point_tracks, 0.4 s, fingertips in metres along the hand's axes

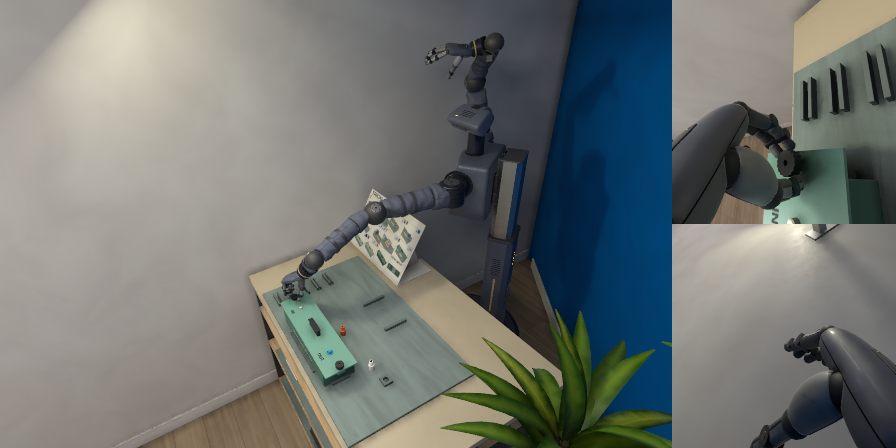R 418 -630 1652, -54 50 68, -84 -37 -39, 96, tips 15 -12 123, 21 106 124, 4 106 125, -13 107 122, -28 104 102. L -168 293 1647, -4 94 34, 84 22 -50, 28, tips 16 -25 125, 24 -68 126, 6 -67 126, -9 -40 59, -21 -40 53. Base. Camera 1219, -10 -84 -53
0: (459.9, 44.6, 1.570)
1: (448.3, 75.4, 1.675)
2: (427.2, 60.5, 1.629)
3 thumb: (0.015, -0.012, 0.123)
4 index: (0.021, 0.106, 0.124)
5 middle: (0.004, 0.106, 0.125)
6 ring: (-0.013, 0.107, 0.122)
7 little: (-0.028, 0.104, 0.102)
10: (293.8, 268.5, 1.606)
11: (298.2, 297.0, 1.634)
12: (289.0, 293.4, 1.659)
13 thumb: (0.016, -0.025, 0.125)
14 index: (0.024, -0.068, 0.126)
15 middle: (0.006, -0.067, 0.126)
16 ring: (-0.009, -0.040, 0.059)
17 little: (-0.021, -0.040, 0.053)
base: (0.000, 0.000, 0.000)

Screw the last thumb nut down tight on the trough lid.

0: (459.9, 44.6, 1.570)
1: (448.3, 75.4, 1.675)
2: (427.2, 60.6, 1.629)
10: (292.5, 268.7, 1.605)
11: (298.7, 296.7, 1.636)
12: (288.3, 293.8, 1.657)
13 thumb: (0.015, -0.024, 0.125)
14 index: (0.024, -0.069, 0.125)
15 middle: (0.006, -0.069, 0.126)
16 ring: (-0.009, -0.040, 0.063)
17 little: (-0.021, -0.040, 0.056)
